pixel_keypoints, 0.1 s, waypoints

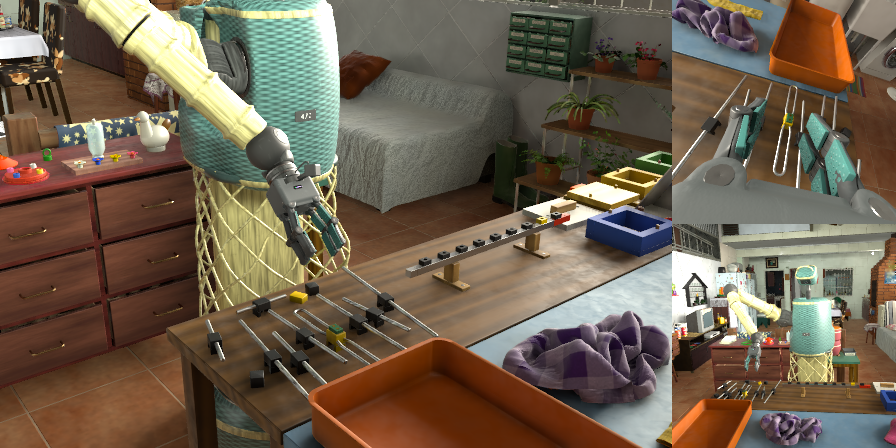R -29 42 1365, 45 83 -33, -80 22 -55, 55. Base. Camera 706, 0 -93 -37

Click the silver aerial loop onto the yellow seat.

R460475489500548486474560492 B500500500
